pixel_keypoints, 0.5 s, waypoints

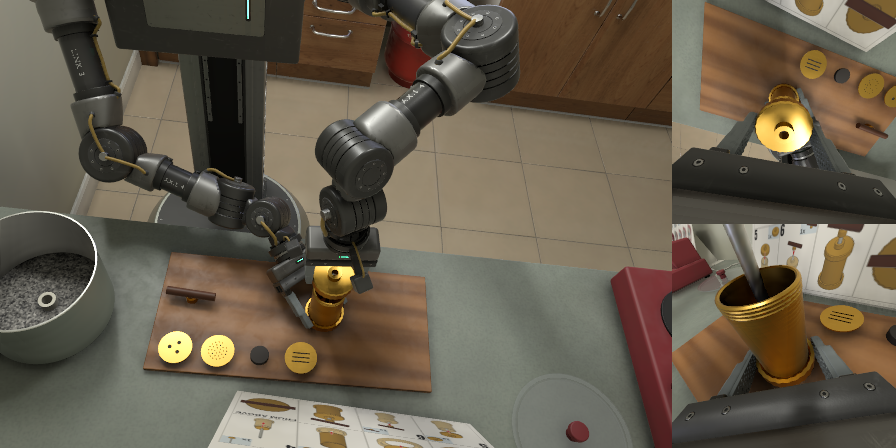R -23 165 1043, 51 86 2, -77 47 -43, 73. L -3 88 922, -13 55 82, -99 -3 -13, 73. Base. Camera 980, 13 -55 -82

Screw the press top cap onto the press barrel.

R455545500504608498470643501 L506524511472578511520580509 B500500500
